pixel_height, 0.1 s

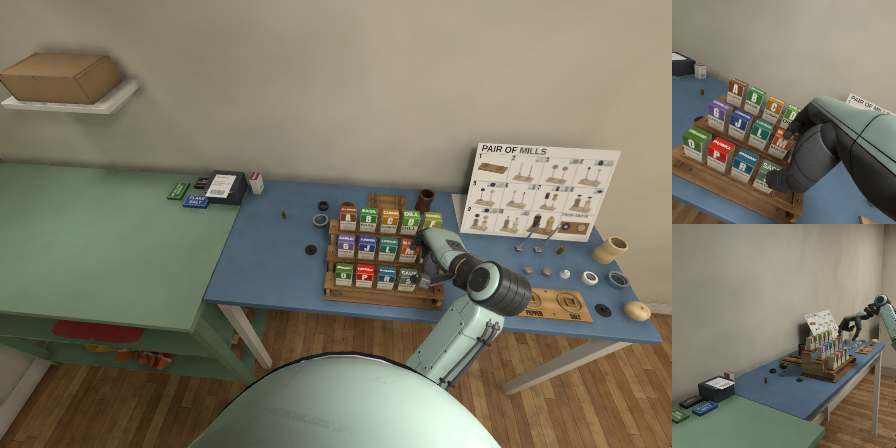R 193 610 388, -24 95 21, 10 -20 98, 41, tips 20 14 148, 19 97 150, 8 52 89, -13 48 80. Base. Head 5 50. Camera 808, 0 77 64, 100 0 0

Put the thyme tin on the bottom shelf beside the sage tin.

R418250245500500500499t500500500i500500500m500500500r500500499 B500500500
